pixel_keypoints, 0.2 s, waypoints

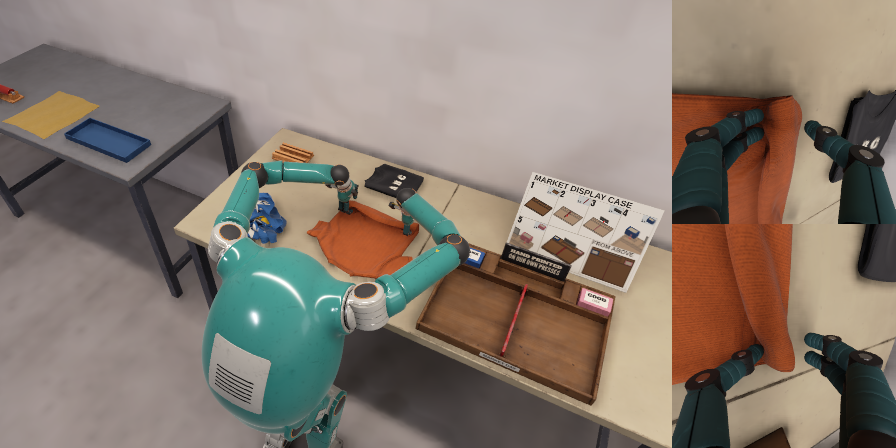R 292 2 1888, 22 38 90, 42 -87 26, 45, tips 0 -32 146, 12 30 147, -12 31 147. L 62 -84 1977, 21 39 90, 44 -86 27, 45, tips 0 32 145, 12 -30 147, -12 -30 147. Base. Camera 2176, -1 -71 -71

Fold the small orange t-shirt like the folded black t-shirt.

R572480501572511500579485501t500499500i500501500m500501500 L509446500519454501511478500t500501500i500498500m500499500 B500500500
